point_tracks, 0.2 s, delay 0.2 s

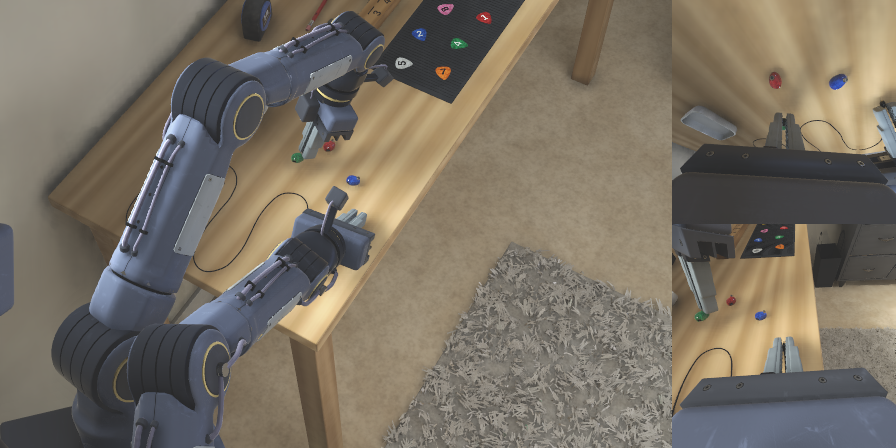R 31 -8 1567, 38 -31 87, 90 34 -27, 5. L -44 -121 1624, -32 64 70, 40 76 -51, 5. Camera 1334, -4 -54 -84
0: (324.8, 243.7, 1.463)
1: (347.6, 215.2, 1.571)
2: (362.2, 220.7, 1.564)
10: (331.0, 92.7, 1.540)
11: (310.6, 153.1, 1.617)
12: (304.6, 141.8, 1.630)

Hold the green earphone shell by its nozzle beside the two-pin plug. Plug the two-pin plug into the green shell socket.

0: (331.5, 247.5, 1.461)
1: (350.6, 218.0, 1.569)
2: (362.7, 221.6, 1.564)
10: (364.8, 104.1, 1.518)
11: (342.5, 164.6, 1.595)
12: (336.7, 155.7, 1.605)
